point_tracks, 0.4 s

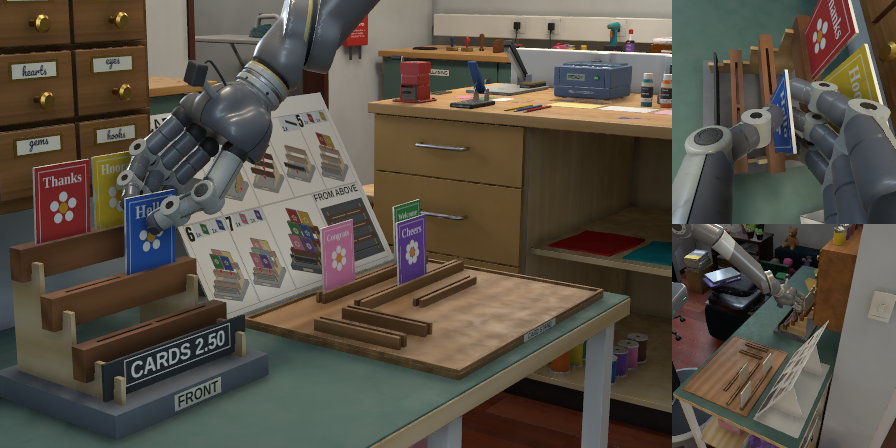R -203 -15 1221, -61 76 -20, -68 -37 64, 0, tips 0 -12 176, 30 11 178, 0 9 178, -30 8 178. Base. Camera 448, 0 -98 -22
0: (222.7, 130.7, 1.245)
1: (160.5, 213.4, 1.215)
2: (150.4, 206.9, 1.227)
3: (0.000, -0.012, 0.176)
4: (0.030, 0.011, 0.178)
5: (0.000, 0.009, 0.178)
6: (-0.030, 0.008, 0.178)
base: (0.000, 0.000, 0.000)

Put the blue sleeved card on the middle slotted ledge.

0: (223.0, 134.3, 1.245)
1: (159.8, 216.7, 1.216)
2: (150.0, 210.0, 1.229)
3: (0.000, -0.003, 0.172)
4: (0.030, 0.006, 0.176)
5: (0.000, 0.004, 0.176)
6: (-0.030, 0.004, 0.176)
